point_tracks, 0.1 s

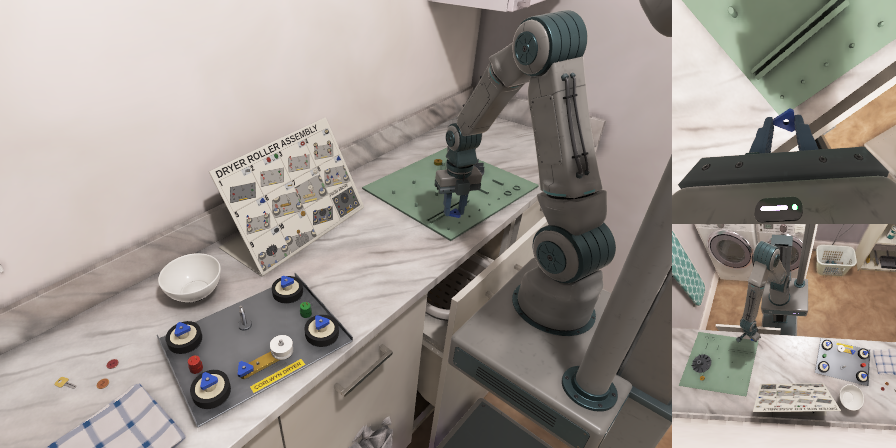R 326 -38 1280, 4 81 59, 99 -11 7, 30. Base. Camera 821, -4 -81 -59
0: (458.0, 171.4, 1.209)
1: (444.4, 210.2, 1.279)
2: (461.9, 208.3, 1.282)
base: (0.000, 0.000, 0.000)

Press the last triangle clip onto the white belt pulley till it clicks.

0: (445.0, 179.6, 1.179)
1: (436.8, 218.6, 1.248)
2: (443.8, 217.4, 1.251)
